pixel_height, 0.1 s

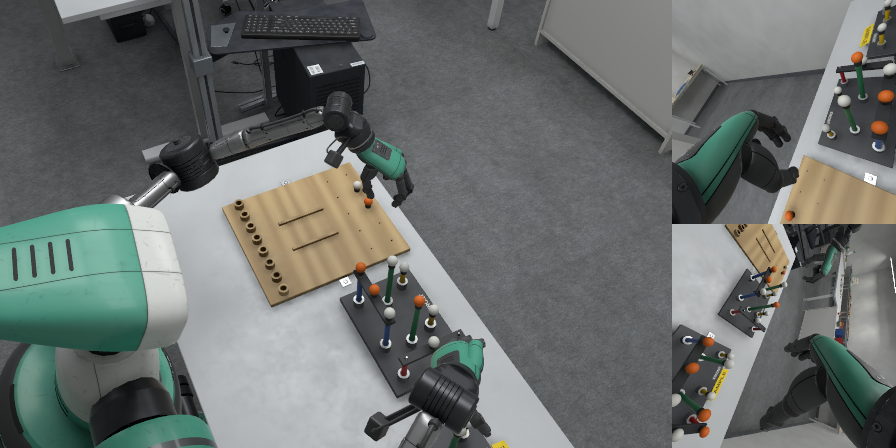R 204 883 396, 54 84 -4, -15 13 98, 96, tips 15 -12 123, 21 106 124, 4 106 125, -13 107 122, -28 104 102. L 105 996 880, 0 100 -1, -97 0 26, 38, tips 15 -20 124, 24 -73 125, 6 -73 125, -10 -40 66, -22 -40 59. Base. Camera 1211, 0 78 63, 100 -1 0

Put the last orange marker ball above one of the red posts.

R471391329 L379179207500485500501t500501500i500500500m500500500r500500500l501501501 B500500500
